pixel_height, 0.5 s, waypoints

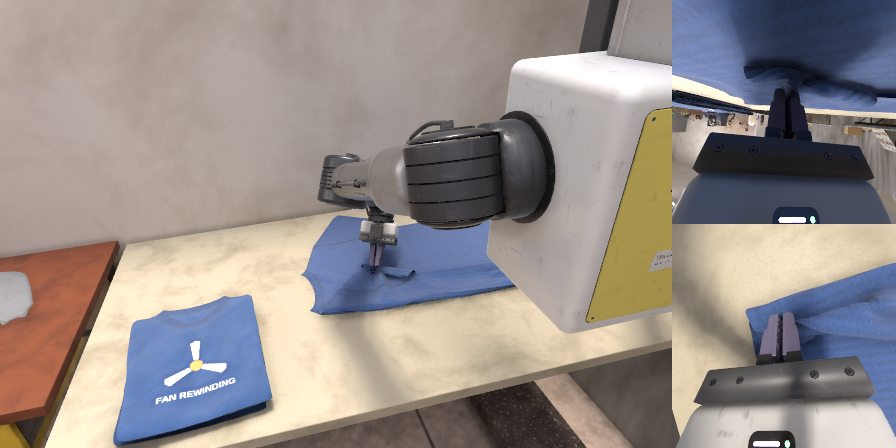R 530 650 939, 14 77 -63, -98 0 -21, 4. L 68 645 942, -19 79 -59, 95 0 -31, 4. Base. Camera 688, -3 49 87, 100 6 0

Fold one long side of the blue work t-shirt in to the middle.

R550254037500500500497 L375261039500502501496
